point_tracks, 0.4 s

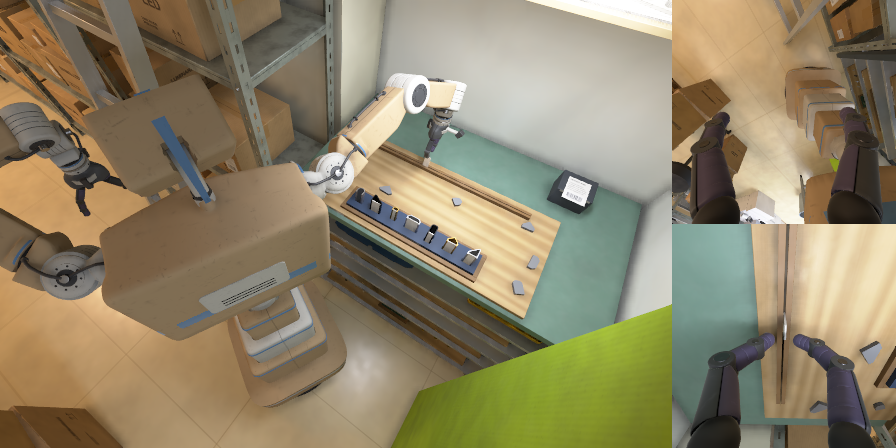R 356 -273 1194, 0 53 85, -58 69 -43, 21, tips 0 -19 146, 0 19 147. L -626 -61 891, 0 53 85, 89 -39 24, 126, tips 0 75 146, 0 -74 147. Base. Camera 979, 0 -53 -85
0: (438.0, 125.8, 1.092)
1: (431.7, 147.6, 1.203)
2: (426.8, 154.1, 1.186)
3: (0.000, -0.019, 0.146)
4: (0.000, 0.019, 0.147)
10: (84.1, 173.1, 0.789)
11: (139.8, 191.9, 0.908)
12: (84.9, 211.1, 0.873)
13: (0.000, 0.075, 0.146)
14: (0.000, -0.074, 0.147)
base: (0.000, 0.000, 0.000)

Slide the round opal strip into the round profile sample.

0: (437.0, 128.7, 1.103)
1: (430.3, 150.8, 1.212)
2: (426.5, 155.8, 1.198)
3: (0.000, -0.014, 0.146)
4: (0.000, 0.014, 0.147)
10: (84.2, 173.1, 0.789)
11: (139.8, 191.9, 0.908)
12: (85.0, 211.0, 0.873)
